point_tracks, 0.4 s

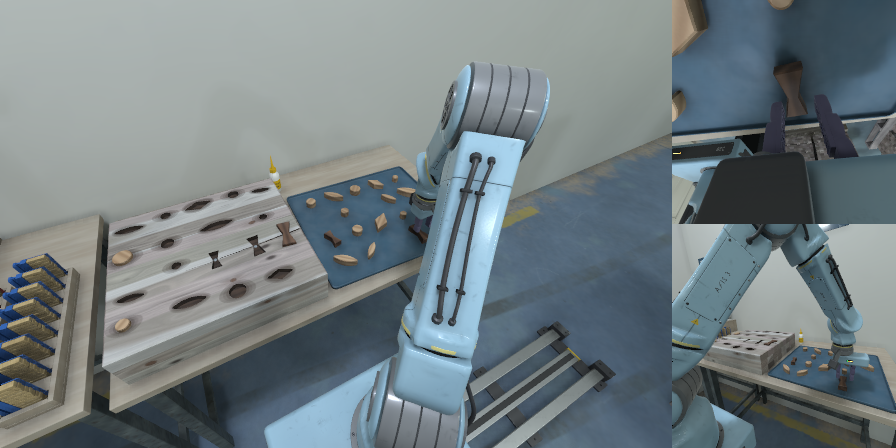R 229 8 817, 0 71 71, 88 -34 34, 31. Base. Camera 630, 0 -71 -71
0: (427.5, 191.9, 0.732)
1: (410.6, 229.0, 0.809)
2: (425.0, 222.7, 0.826)
base: (0.000, 0.000, 0.000)

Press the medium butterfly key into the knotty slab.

0: (426.3, 197.0, 0.744)
1: (409.7, 233.0, 0.821)
2: (424.0, 226.7, 0.838)
